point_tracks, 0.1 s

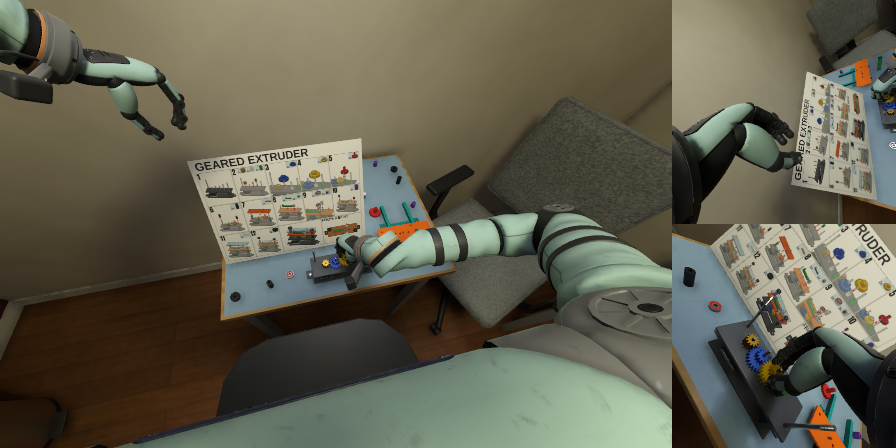R 25 87 651, -4 54 84, -53 -73 44, 13, tips 12 25 104, 20 50 106, 6 50 105. L -255 -147 370, -1 52 85, -59 69 -43, 20, tips 13 -23 105, 20 -56 105, 5 -56 105. Base. Head -13 54. Camera 678, 1 -53 -85
0: (348.5, 232.9, 0.550)
1: (347.8, 260.5, 0.644)
2: (341.1, 250.9, 0.658)
3: (0.012, 0.025, 0.104)
4: (0.020, 0.050, 0.106)
5: (0.006, 0.050, 0.105)
10: (103.2, 31.1, 0.268)
11: (154.1, 132.6, 0.362)
12: (177.7, 118.8, 0.379)
13: (0.013, -0.023, 0.105)
14: (0.020, -0.056, 0.105)
15: (0.005, -0.056, 0.105)
base: (0.000, 0.000, 0.000)
head: (-0.221, 0.950)

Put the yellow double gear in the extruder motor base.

0: (348.4, 232.8, 0.549)
1: (347.8, 260.7, 0.643)
2: (340.8, 250.6, 0.657)
3: (0.012, 0.024, 0.104)
4: (0.020, 0.051, 0.106)
5: (0.006, 0.051, 0.105)
10: (102.8, 31.2, 0.268)
11: (153.8, 132.7, 0.361)
12: (177.7, 118.8, 0.379)
15: (0.005, -0.055, 0.105)
head: (-0.222, 0.948)
